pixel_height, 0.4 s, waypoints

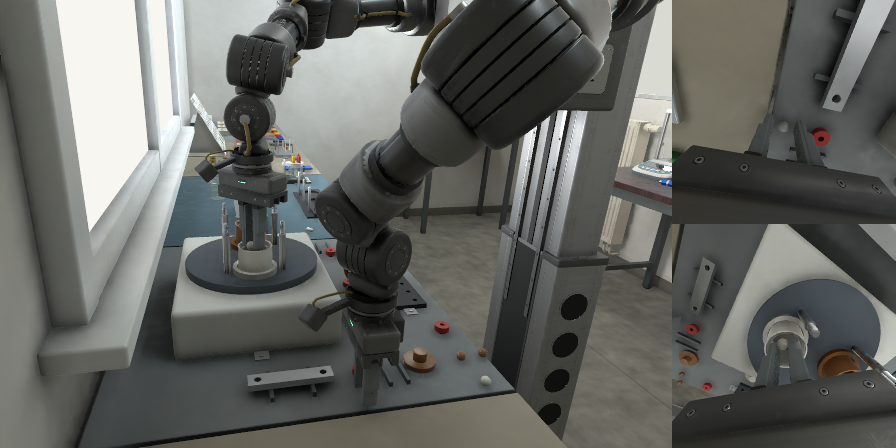R -130 294 746, 0 100 0, -86 0 52, 13. L 58 431 543, 1 100 0, -24 0 97, 29. Base. Camera 454, 1 33 94, 100 -4 0

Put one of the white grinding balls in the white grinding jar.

R253242154500500500496 L364390017500500500500 B500500500
